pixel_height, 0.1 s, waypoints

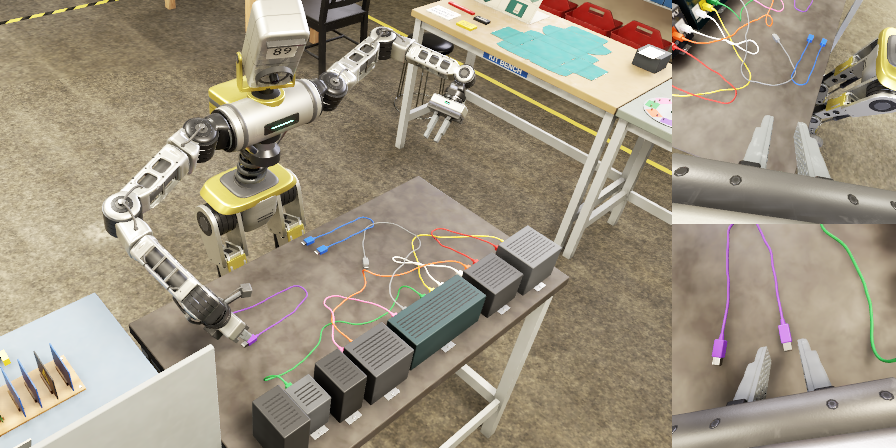R -138 1221 1011, 34 86 37, 73 0 -68, 33. L 377 1061 1679, -43 71 -56, -79 1 62, 26. Base. Camera 1289, 5 65 76, 100 -8 0

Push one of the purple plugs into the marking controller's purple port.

R242332056499500500500 L431135228500499500500 B500500500
